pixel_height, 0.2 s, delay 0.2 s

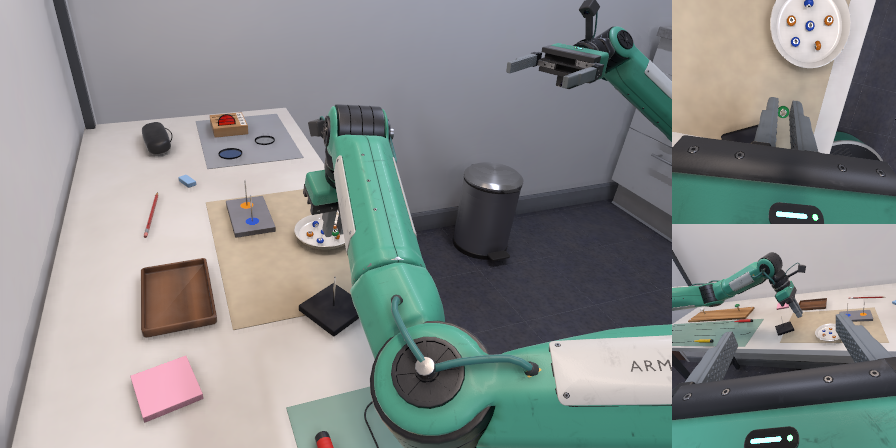R 375 263 928, -82 7 -56, -56 4 83, 110. L 8 461 711, -12 94 32, 93 0 36, 14. Camera 560, 1 54 84, 100 -2 0

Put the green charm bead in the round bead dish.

R539072297500500500500 L335203083503527501499
